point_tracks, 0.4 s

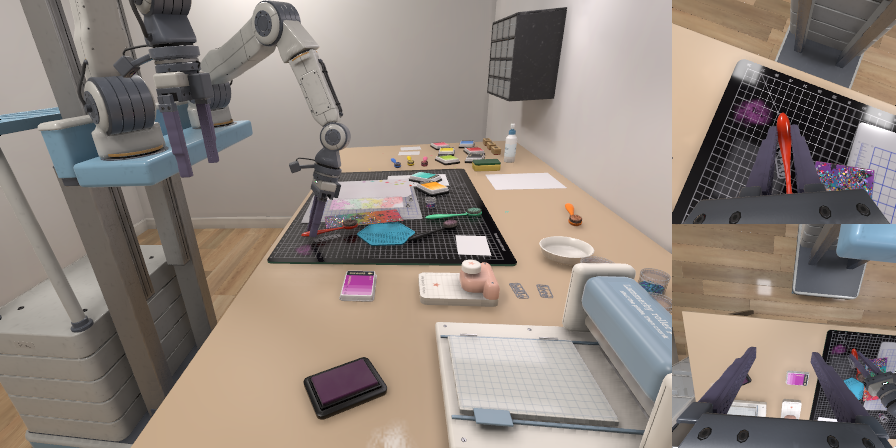R -225 -102 611, 8 92 39, 16 -40 90, 80. L -61 16 957, -25 93 29, -30 -35 89, 18. Camera 420, -8 -92 -39
0: (181.4, 83.8, 0.564)
1: (182.9, 169.2, 0.566)
2: (212.9, 154.0, 0.656)
10: (322.4, 184.9, 0.923)
11: (309.6, 226.4, 0.974)
12: (313.1, 231.9, 0.940)

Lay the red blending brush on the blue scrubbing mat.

0: (181.3, 83.7, 0.564)
1: (182.8, 169.1, 0.566)
2: (212.8, 153.9, 0.656)
10: (321.7, 177.6, 0.915)
11: (309.6, 221.1, 0.959)
12: (311.5, 223.9, 0.941)
